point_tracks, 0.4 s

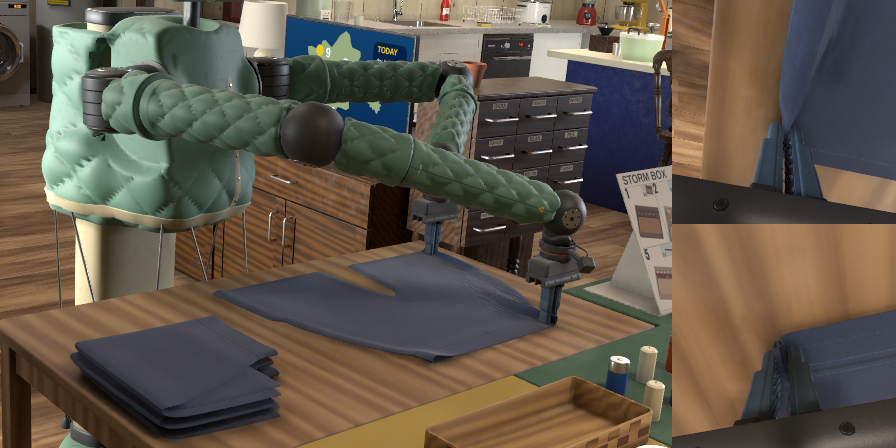R 411 179 2001, -7 96 27, -76 12 -64, 9. L 221 58 2389, -7 96 26, -75 12 -65, 4. Base. Camera 694, 7 -96 -27
0: (555.2, 256.5, 1.969)
1: (551.7, 314.1, 2.010)
2: (542.4, 316.8, 1.992)
10: (435.3, 198.1, 2.358)
11: (426.8, 249.0, 2.381)
12: (434.0, 247.5, 2.397)
base: (0.000, 0.000, 0.000)

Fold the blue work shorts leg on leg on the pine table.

0: (555.2, 254.4, 1.966)
1: (551.5, 312.2, 2.007)
2: (542.8, 314.7, 1.989)
10: (434.9, 193.3, 2.352)
11: (426.5, 244.3, 2.376)
12: (433.5, 242.9, 2.391)
